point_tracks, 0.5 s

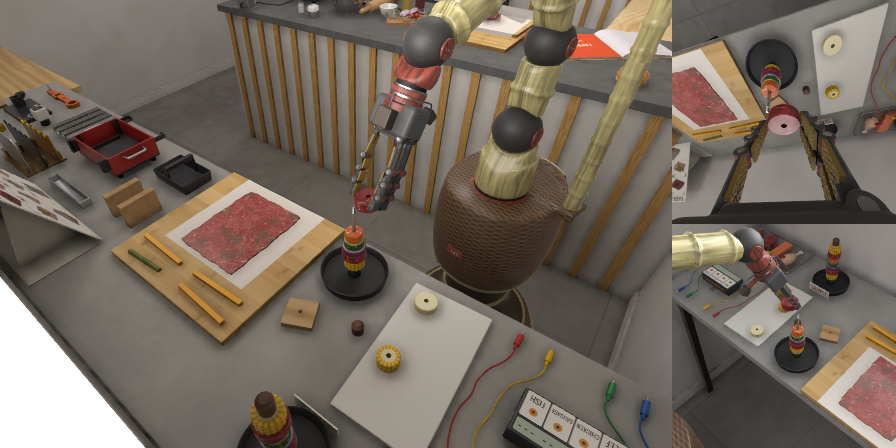R 62 -60 786, -33 86 39, 64 50 -59, 52. Base. Camera 759, -4 -73 -68
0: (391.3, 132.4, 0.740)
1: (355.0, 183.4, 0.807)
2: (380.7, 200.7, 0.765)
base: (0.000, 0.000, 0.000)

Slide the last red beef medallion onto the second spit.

0: (376.4, 133.3, 0.760)
1: (342.1, 182.8, 0.827)
2: (365.4, 199.3, 0.786)
